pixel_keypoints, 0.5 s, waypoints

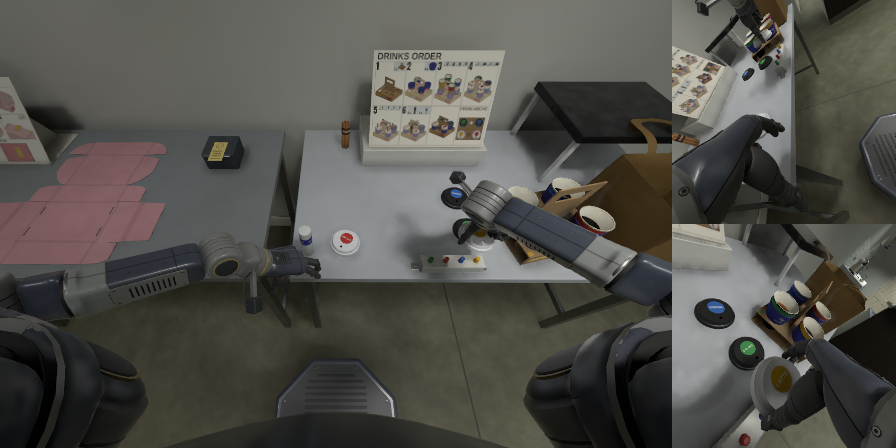R 386 28 698, 0 55 83, 93 -31 21, 90, tips 15 -7 124, 24 98 125, 6 98 125, -10 41 59, -22 40 54. L -103 148 667, 0 56 83, -92 33 -23, 96, tips 15 12 123, 23 -105 124, 6 -106 126, -10 -40 66, -22 -39 59. Base. Head 0 56. Camera 721, 0 -56 -83

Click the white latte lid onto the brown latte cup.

R725460460679515463703493467t500510502i499494501m500496500r500502498l500500499 L453553500t500500501i500500501m500500500r500500500l500500500
